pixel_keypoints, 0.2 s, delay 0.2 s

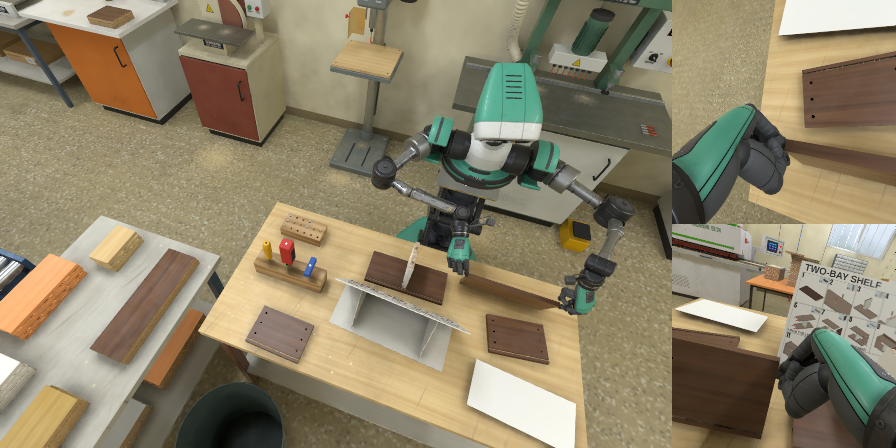R 477 184 1247, 25 89 39, -46 46 -76, 0, tips 21 44 80, 17 47 124, 6 44 74, -10 40 66, -22 38 60. L 776 280 1184, -19 28 94, -27 -94 23, 0, tips 21 -44 80, 17 -50 125, 7 -44 74, -10 -41 66, -22 -39 60. Base. Camera 1209, 3 -60 -80

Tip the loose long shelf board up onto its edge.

R627523512630563511630568511t500500500i500499500m500499501r500500501l500500500 L747605516716604514718612514t500500500i503517493m500500500r500500500l500500501 B500500500
